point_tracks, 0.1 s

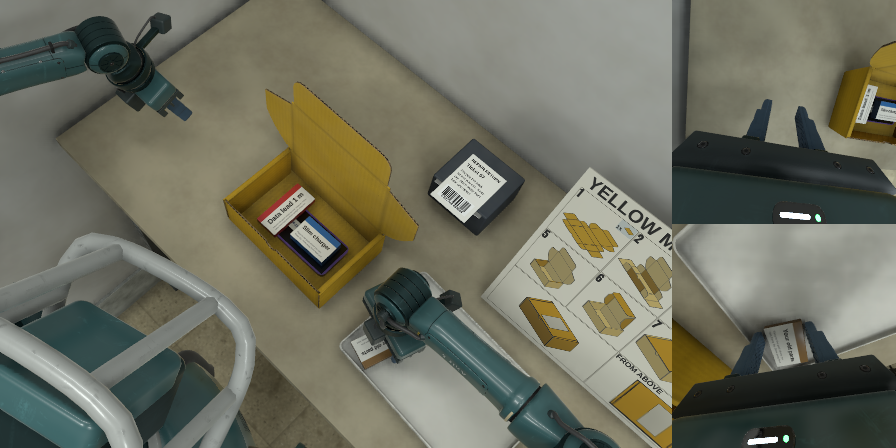R 84 186 1076, -3 43 90, 46 81 -37, 57. L -269 -199 1110, 26 23 94, 70 63 -35, 34. Base. Camera 1072, 3 -42 -91
0: (394.8, 315.2, 0.967)
1: (375.4, 317.1, 1.090)
2: (398.5, 358.4, 1.062)
10: (135.9, 72.8, 0.998)
11: (184.9, 113.6, 1.101)
12: (165.3, 95.6, 1.119)
base: (0.000, 0.000, 0.000)

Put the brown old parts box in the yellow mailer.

0: (394.8, 315.9, 0.969)
1: (375.5, 317.5, 1.092)
2: (398.5, 358.7, 1.064)
10: (135.9, 72.8, 0.998)
11: (184.9, 113.6, 1.100)
12: (165.3, 95.6, 1.119)
